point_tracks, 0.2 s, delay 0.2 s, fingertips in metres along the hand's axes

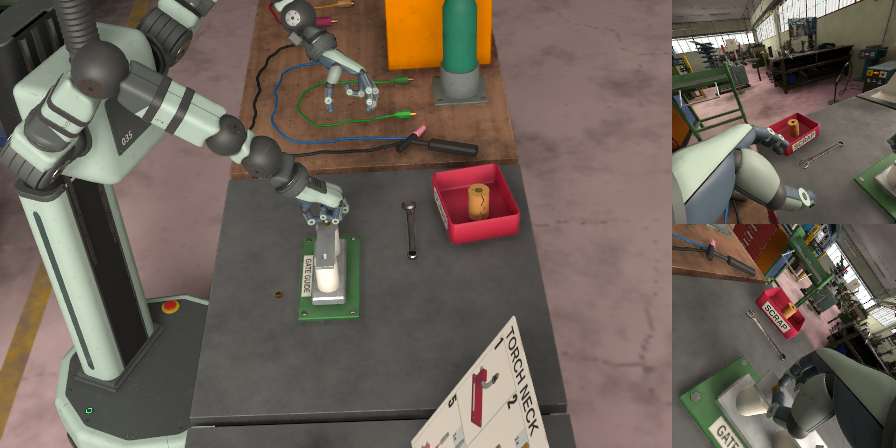R -15 -1 1784, 9 75 65, 99 -13 2, 3, tips 13 27 90, 15 48 93, 6 37 53, -9 35 47. L 26 -223 1892, 2 100 2, -100 2 10, 60, tips 13 -3 104, 20 -75 106, 5 -76 106, -9 -34 55. Base. Camera 1247, -8 -76 -65
0: (320.4, 170.0, 1.706)
1: (320.6, 223.3, 1.784)
2: (333.0, 221.7, 1.784)
3 thumb: (0.013, 0.027, 0.090)
4 index: (0.015, 0.048, 0.093)
5 middle: (0.006, 0.037, 0.053)
6 ring: (-0.009, 0.035, 0.047)
10: (347.7, 43.3, 1.890)
11: (328.1, 106.8, 1.896)
12: (369.6, 105.6, 1.888)
13 thumb: (0.013, -0.003, 0.104)
14 index: (0.020, -0.075, 0.106)
15 middle: (0.005, -0.076, 0.106)
16 ring: (-0.009, -0.034, 0.055)
base: (0.000, 0.000, 0.000)

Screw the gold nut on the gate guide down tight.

0: (320.5, 170.7, 1.707)
1: (321.1, 223.5, 1.786)
2: (332.2, 223.3, 1.783)
3 thumb: (0.018, 0.049, 0.077)
4 index: (0.021, 0.026, 0.074)
6 ring: (-0.009, 0.035, 0.048)
10: (347.7, 43.3, 1.890)
11: (328.1, 106.8, 1.896)
12: (369.8, 105.6, 1.888)
14 index: (0.019, -0.075, 0.105)
